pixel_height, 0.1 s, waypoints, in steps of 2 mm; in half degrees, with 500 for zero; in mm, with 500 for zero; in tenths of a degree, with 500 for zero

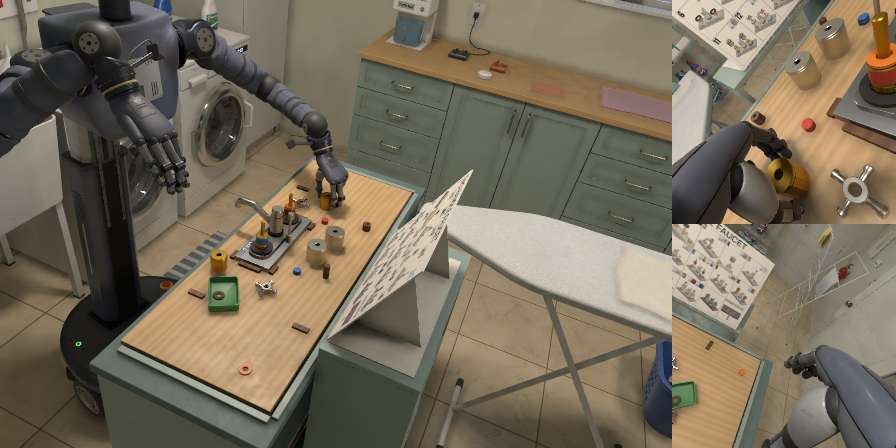R -250 516 827, 0 100 0, 83 0 -55, 96, tips 15 -12 123, 21 106 124, 4 106 125, -13 107 122, -28 104 102. L 82 884 1352, 0 100 0, -65 0 76, 47, tips 14 -16 125, 24 -78 126, 6 -79 126, -10 -41 58, -22 -41 53. Base. Camera 1774, 7 58 81, 99 -12 0

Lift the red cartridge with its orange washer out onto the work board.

R158169629 L326185471500500500495t501498500i499502500m500502500r500501508l500502507 B500500500
